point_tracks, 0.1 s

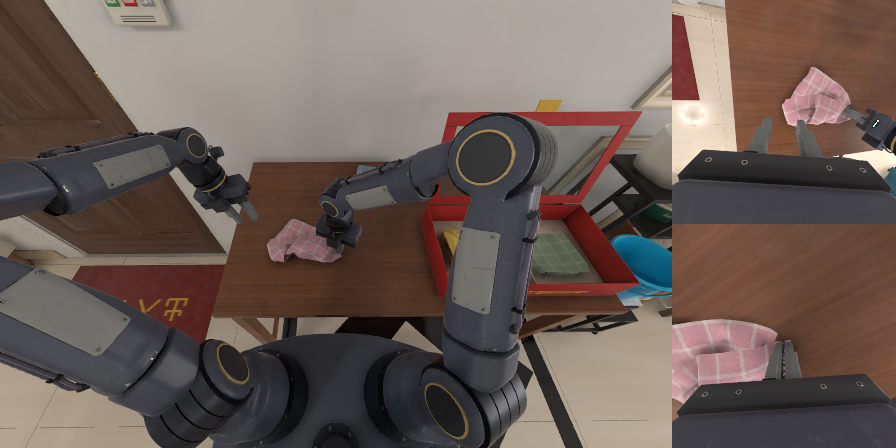R 6 72 731, 0 58 82, 92 32 -22, 2. L -234 -19 651, 26 56 79, 97 -16 -20, 35. Base. Head 0 54. Camera 650, 0 -58 -81
0: (337.7, 224.1, 0.633)
1: (333.7, 246.6, 0.733)
2: (340.7, 249.2, 0.728)
10: (215.1, 183.9, 0.556)
11: (254.2, 213.7, 0.645)
12: (235.2, 217.3, 0.657)
base: (0.000, 0.000, 0.000)
head: (0.001, 0.948)

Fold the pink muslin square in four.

0: (337.3, 224.5, 0.635)
1: (333.5, 247.0, 0.735)
2: (340.3, 249.5, 0.731)
10: (215.1, 183.9, 0.557)
11: (254.2, 213.7, 0.645)
12: (235.1, 217.3, 0.657)
head: (0.003, 0.948)
